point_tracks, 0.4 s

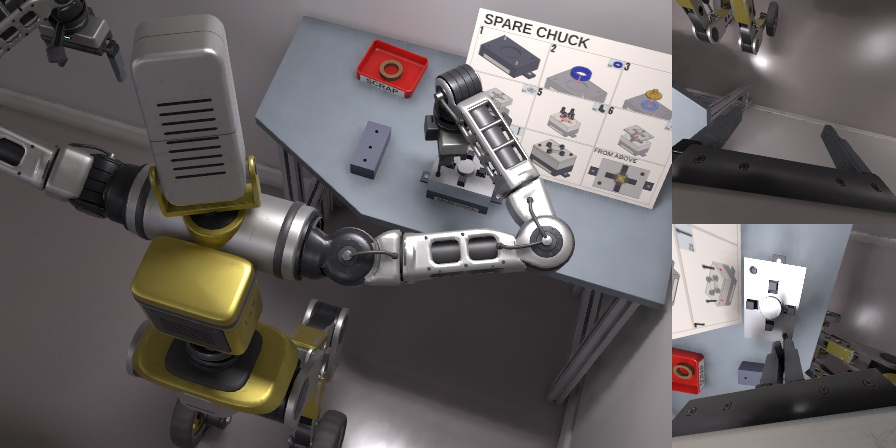R 201 -124 1506, 1 47 88, 3 88 -47, 4. L -449 -289 1497, 2 47 88, -95 -26 17, 110. Base. Camera 1408, -2 -47 -88
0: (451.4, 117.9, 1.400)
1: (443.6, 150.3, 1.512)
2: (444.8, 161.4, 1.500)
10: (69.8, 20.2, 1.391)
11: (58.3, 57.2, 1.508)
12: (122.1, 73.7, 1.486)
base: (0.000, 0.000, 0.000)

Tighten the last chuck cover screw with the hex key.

0: (451.0, 116.7, 1.396)
1: (443.7, 149.9, 1.507)
2: (444.9, 159.1, 1.497)
10: (69.9, 20.1, 1.392)
11: (58.4, 57.1, 1.508)
12: (122.2, 73.6, 1.487)
